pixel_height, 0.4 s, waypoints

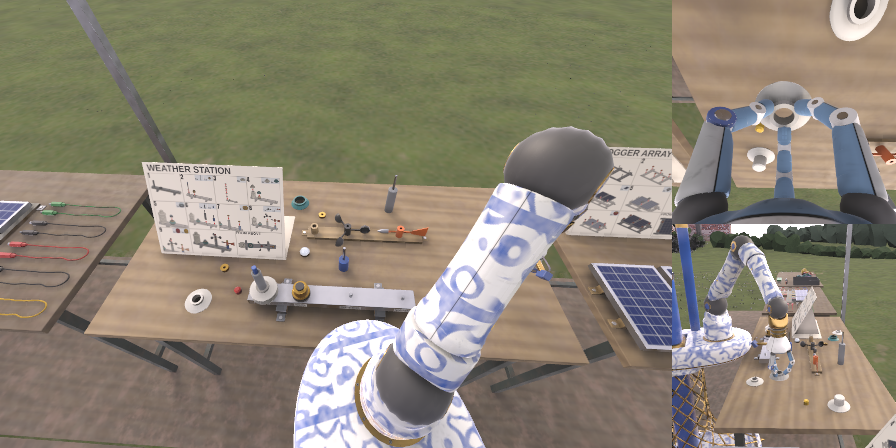R 471 646 380, 1 100 0, -84 1 54, 29, tips 0 -22 146, 19 11 146, -21 13 146. Base. Head -14 50. Camera 754, 0 77 64, 100 0 0

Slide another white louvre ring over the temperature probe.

R456249157500458501485t500515494i483489491m518490491 B500500500 E501500
